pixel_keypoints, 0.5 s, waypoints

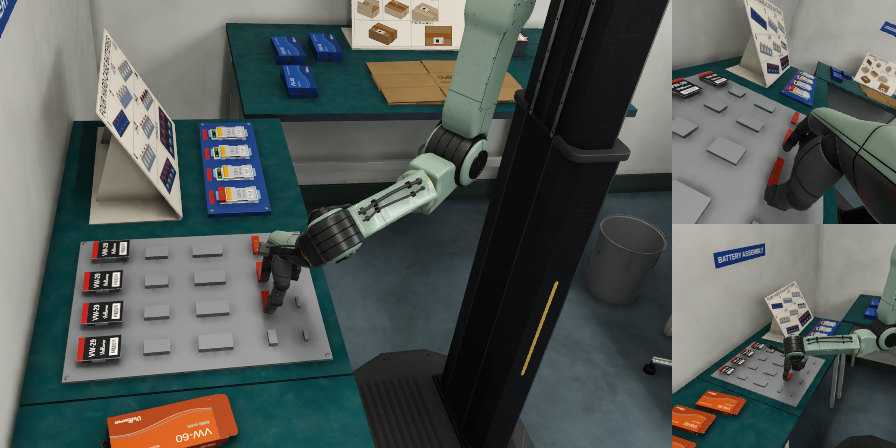R -124 120 1288, -35 78 52, -20 -60 77, 41, tips 20 15 149, 20 97 150, 8 52 90, -13 48 80. Base. Camera 911, 9 -80 -59

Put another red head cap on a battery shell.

R451535512432624512429594509t500500500i500500500m500500500r500500500 B500500500
